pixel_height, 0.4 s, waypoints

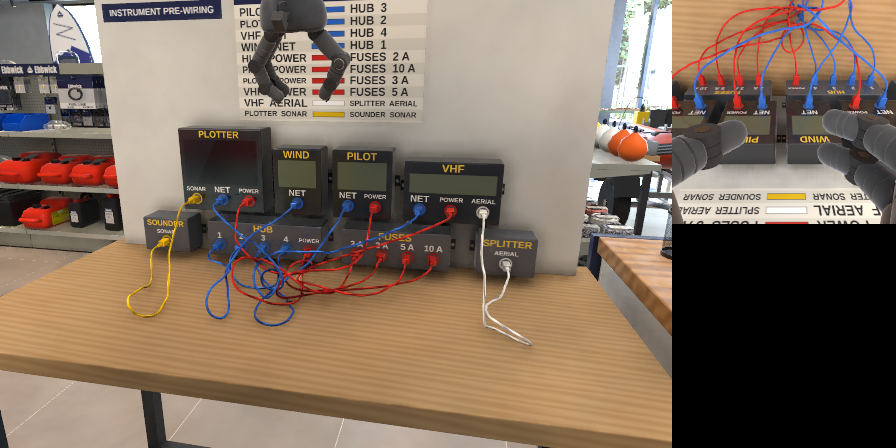R -60 19 903, 7 94 34, -96 -2 27, 61, tips 0 -42 167, 15 41 169, -15 41 169. Base. Camera 413, 0 28 96, 100 0 0

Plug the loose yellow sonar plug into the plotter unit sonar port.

done
